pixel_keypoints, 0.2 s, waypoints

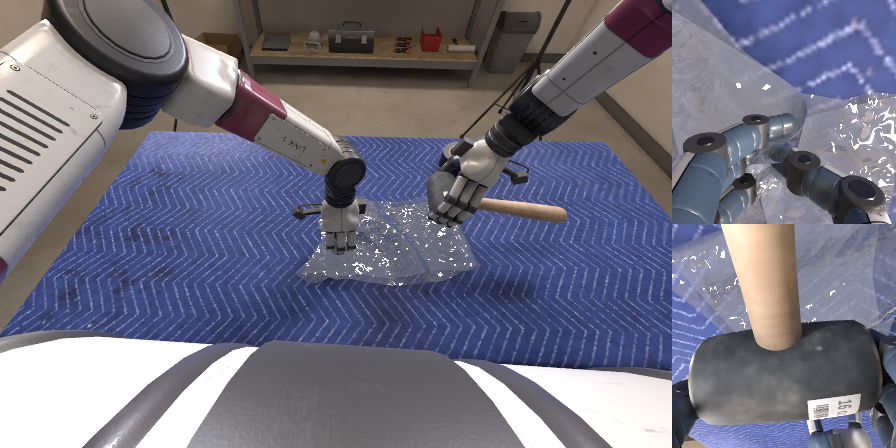R 226 -61 614, -38 52 77, -15 78 -61, 103, tips 0 -60 146, 23 60 147, 0 61 147, -23 61 147. L 7 39 680, 0 62 78, -9 -78 62, 0, tips 0 -2 140, 23 0 143, 0 -17 147, -23 -8 144. Camera 582, 0 -62 -79

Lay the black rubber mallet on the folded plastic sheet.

R630398506585432494592487507t500518501i500489501m500489502r500490502 L503474501502518501502528501t500493496i500501499m500513496r500501499
